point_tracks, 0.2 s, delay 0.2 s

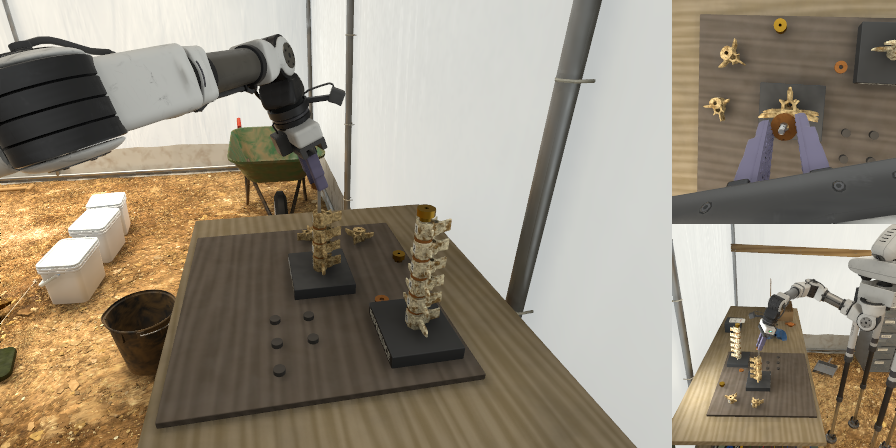R -35 -81 774, 31 77 56, 44 40 -80, 24. Base. Camera 502, 0 -89 -45
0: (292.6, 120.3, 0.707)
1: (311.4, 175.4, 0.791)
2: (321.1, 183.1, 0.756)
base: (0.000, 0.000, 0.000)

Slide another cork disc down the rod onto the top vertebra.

0: (293.7, 146.4, 0.728)
1: (314.4, 199.6, 0.803)
2: (318.8, 203.4, 0.787)
